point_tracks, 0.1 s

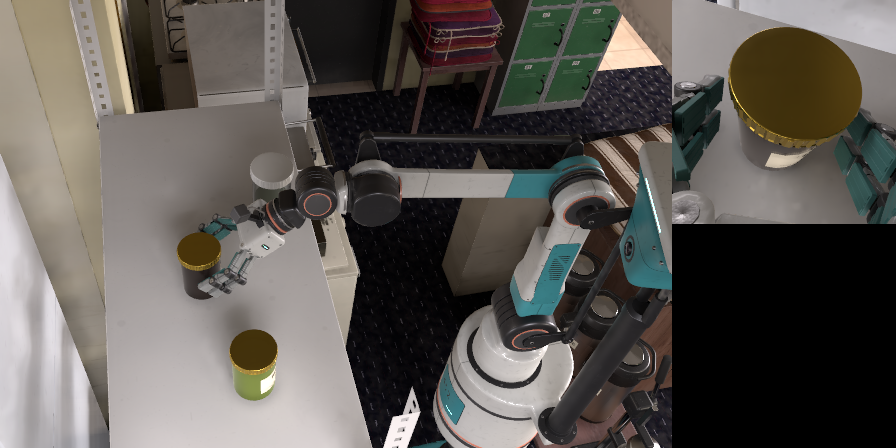R -240 74 1327, -81 51 28, -26 -75 61, 101. Camera 1502, 8 -64 -76
0: (255.7, 230.1, 1.293)
1: (209.8, 289.6, 1.290)
2: (200.0, 238.1, 1.364)

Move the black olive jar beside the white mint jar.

0: (252.3, 235.4, 1.299)
1: (206.1, 294.2, 1.296)
2: (196.9, 242.3, 1.369)
